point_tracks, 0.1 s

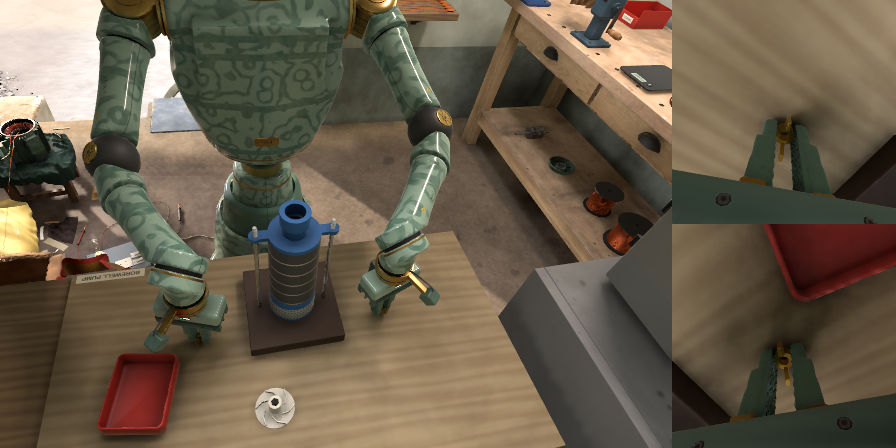R -256 209 797, -9 66 74, -99 -15 2, 15. L 92 169 874, -9 67 74, -83 36 -43, 15. Base. Camera 782, 10 -66 -74
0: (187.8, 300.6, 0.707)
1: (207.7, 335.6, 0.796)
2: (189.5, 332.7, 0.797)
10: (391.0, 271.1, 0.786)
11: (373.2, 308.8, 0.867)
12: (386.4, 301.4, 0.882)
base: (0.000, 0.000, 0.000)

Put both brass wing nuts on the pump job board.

0: (188.0, 301.6, 0.709)
1: (213.4, 337.3, 0.798)
2: (184.3, 332.7, 0.799)
10: (391.4, 271.3, 0.789)
11: (369.2, 311.5, 0.864)
12: (390.4, 299.8, 0.889)
